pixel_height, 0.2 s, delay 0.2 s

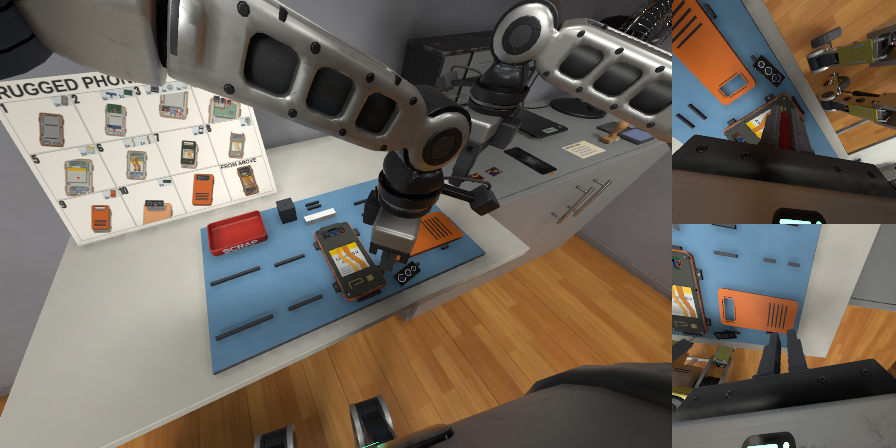R 223 265 360, 0 100 0, 71 0 71, 11. L 83 315 217, 1 100 0, -38 0 -92, 12. Base. Head -15 47. Camera 405, 0 74 68, 100 0 0

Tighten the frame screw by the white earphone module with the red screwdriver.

R458176140 L387259085500476500488 B500500500 E499500
